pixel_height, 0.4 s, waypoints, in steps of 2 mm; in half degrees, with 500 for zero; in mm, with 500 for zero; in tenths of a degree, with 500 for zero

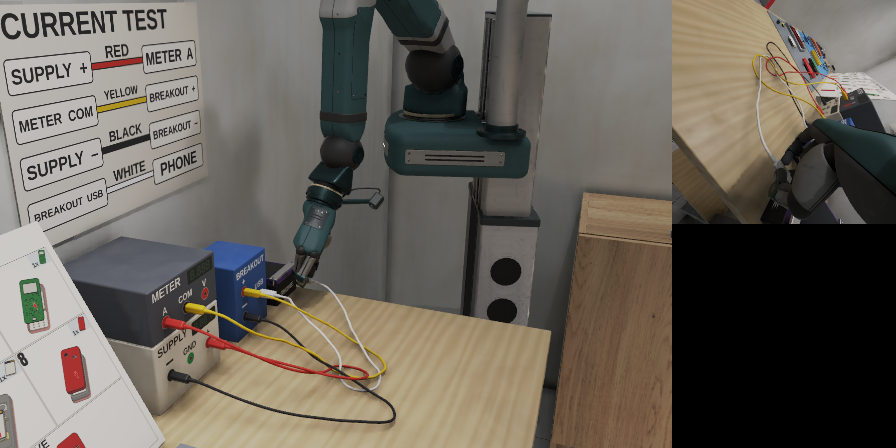R -54 471 1030, -22 97 14, -30 7 -95, 2, tips 18 35 107, 18 58 108, 6 45 62. Base. Camera 1330, 0 33 94, 100 0 0

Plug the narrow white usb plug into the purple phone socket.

R298280429500500500498t501509495i501493496m500500500 B500500500
